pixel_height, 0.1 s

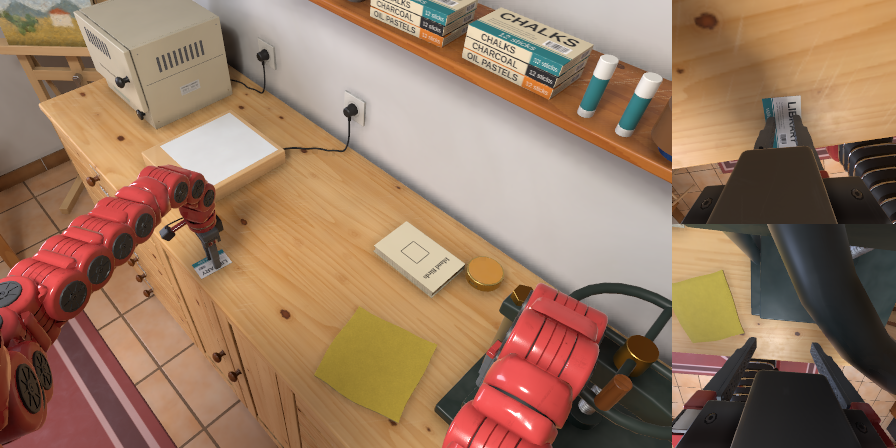R 270 767 316, 0 100 0, 68 0 -73, 80. L -304 989 764, 1 100 0, 61 0 -79, 25. Camera 1002, 0 75 67, 100 0 0

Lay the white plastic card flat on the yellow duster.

R505399235 L201265009499492500500
